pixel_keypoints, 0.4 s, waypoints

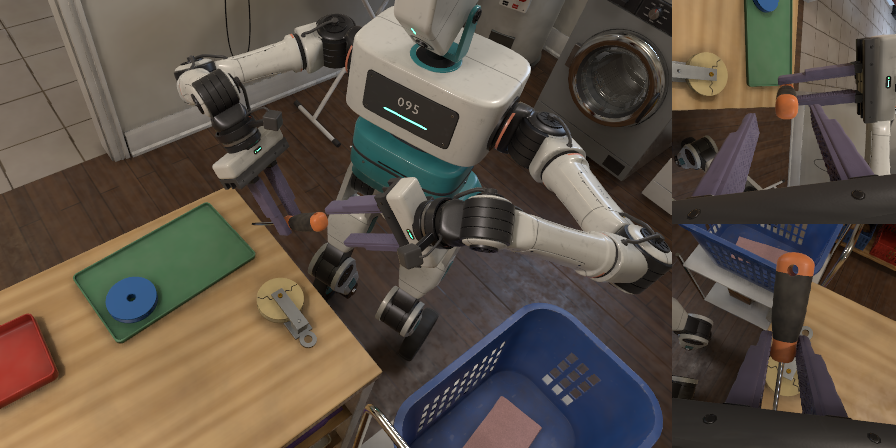R -84 -3 934, 41 78 47, -55 62 -56, 26. L 13 0 834, -68 1 73, -46 -78 -42, 56. Base. Camera 999, 9 -60 -79

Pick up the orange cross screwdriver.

R423413497460490488452501504 L563497501 B500500500
